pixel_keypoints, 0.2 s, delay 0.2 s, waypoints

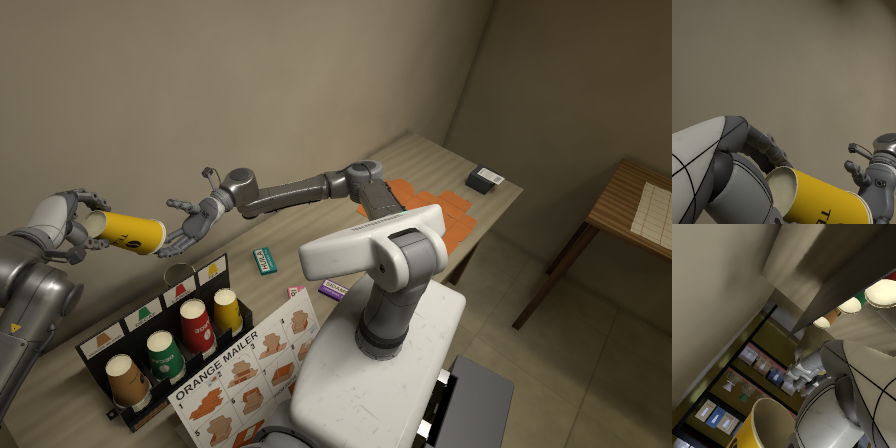R -396 3 923, -45 9 -89, -40 87 29, 104, tips 9 -10 133, 25 112 135, 7 113 135, -11 113 131. L -441 3 762, 14 22 97, 27 93 -25, 50, tips 13 -18 134, 26 -83 136, 7 -84 135, -11 -45 62. Base. Camera 1164, 12 -72 -69

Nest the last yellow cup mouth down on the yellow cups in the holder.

R378436507335443515343498568t500501500i500499500m500500500r500500500 L284475606314532581317494585t500492499i500504499m500502499r500501501 B500500500
